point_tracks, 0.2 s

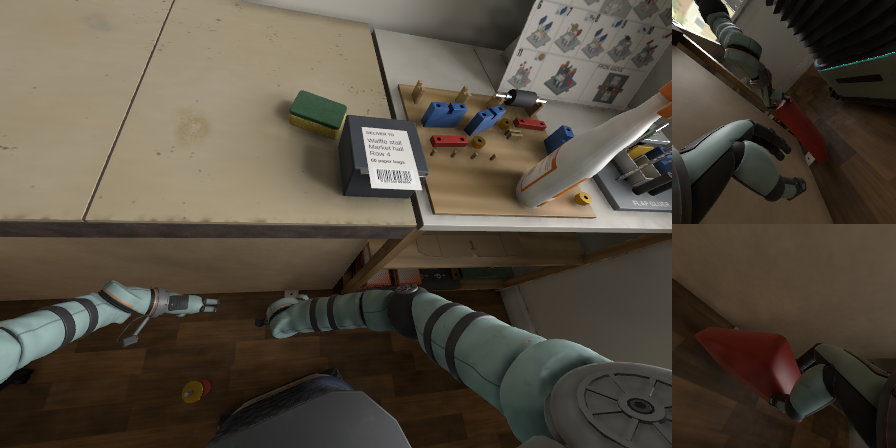R -103 279 769, 2 74 67, 21 -66 72, 2, tips 10 27 103, 15 44 104, 3 40 101. L -356 232 684, 1 43 90, -99 15 -6, 35, tips 12 -15 104, 18 -63 105, 4 -63 105. Base. Head -22 36. Camera 1057, 18 -45 -88
0: (296.3, 292.8, 0.688)
1: (299.9, 317.9, 0.761)
2: (302.1, 311.3, 0.777)
3: (0.010, 0.027, 0.103)
4: (0.015, 0.044, 0.104)
5: (0.003, 0.040, 0.101)
10: (178.3, 302.7, 0.576)
11: (193.0, 310.7, 0.683)
12: (213.8, 307.1, 0.686)
13: (0.012, -0.015, 0.104)
14: (0.018, -0.063, 0.105)
15: (0.004, -0.063, 0.105)
base: (0.000, 0.000, 0.000)
head: (-0.383, 0.627)

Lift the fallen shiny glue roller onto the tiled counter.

0: (300.6, 293.8, 0.685)
1: (302.7, 317.8, 0.761)
2: (304.7, 311.7, 0.775)
3: (0.020, 0.061, 0.085)
4: (0.016, 0.032, 0.099)
5: (0.004, 0.033, 0.097)
10: (178.2, 302.7, 0.576)
11: (192.9, 310.7, 0.683)
12: (213.8, 307.1, 0.686)
13: (0.013, -0.016, 0.104)
head: (-0.381, 0.628)
